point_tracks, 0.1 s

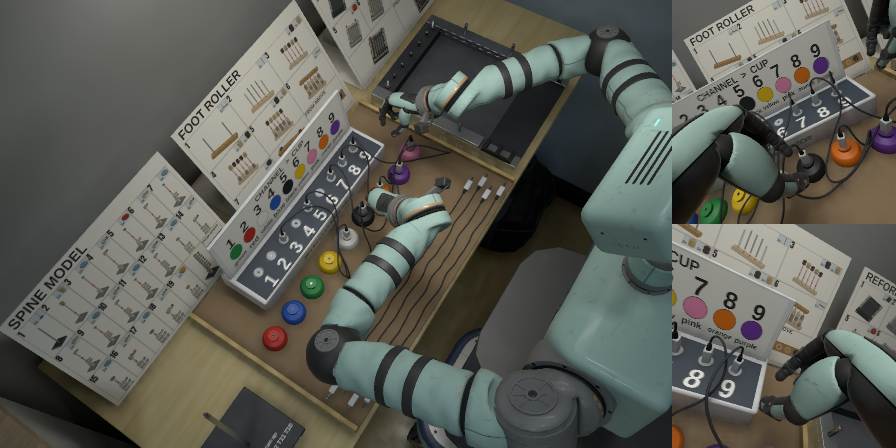R 115 -209 1352, -26 55 79, -64 -71 29, 11, tips 13 22 104, 13 57 106, 6 36 62. L 103 -39 1274, 17 12 98, 90 39 -21, 12, tips 13 -22 104, 13 -56 105, 5 -36 62. Base. Camera 1273, -5 -44 -90
0: (407.6, 85.4, 1.257)
1: (393.1, 130.8, 1.348)
2: (383.4, 121.0, 1.357)
3: (0.013, 0.022, 0.104)
4: (0.013, 0.057, 0.106)
5: (0.006, 0.036, 0.062)
10: (379.5, 193.7, 1.156)
11: (392.8, 206.8, 1.270)
12: (378.4, 200.7, 1.277)
13: (0.013, -0.022, 0.104)
14: (0.013, -0.056, 0.105)
15: (0.005, -0.036, 0.062)
base: (0.000, 0.000, 0.000)

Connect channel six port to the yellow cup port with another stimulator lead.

0: (415.8, 95.5, 1.248)
1: (406.7, 137.3, 1.347)
2: (396.3, 127.7, 1.356)
3: (0.013, 0.023, 0.104)
5: (0.005, 0.036, 0.061)
10: (375.9, 210.6, 1.144)
11: (385.9, 230.7, 1.255)
12: (371.4, 224.1, 1.262)
13: (0.013, -0.021, 0.104)
14: (0.013, -0.057, 0.105)
